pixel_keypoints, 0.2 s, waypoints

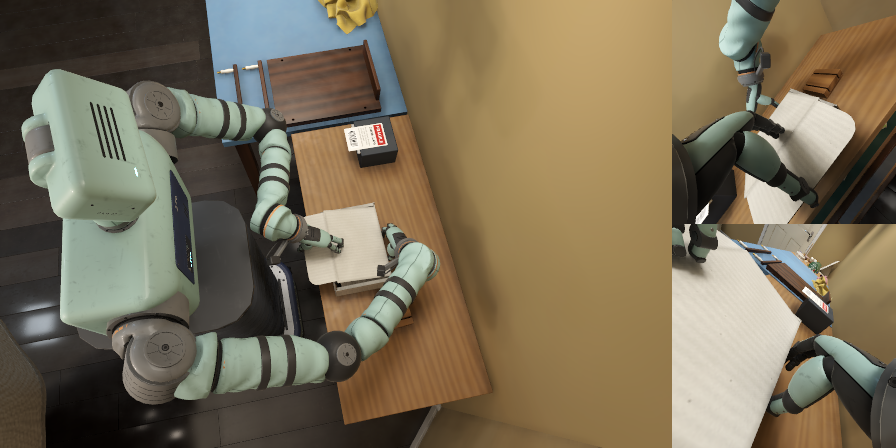R 137 60 1123, -14 36 92, -12 -93 35, 50, tips 13 8 105, 18 70 105, 3 71 105. L -41 63 1044, 0 35 94, -100 1 -1, 81, tips 13 10 104, 17 -87 105, 4 -89 106. Base. Camera 1127, 0 -35 -94

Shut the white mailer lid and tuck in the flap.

R562508500552552499547511501t500499500i500500500m500500500 L472515510462539514501536503t500500500i500499500m500500500 B500500500
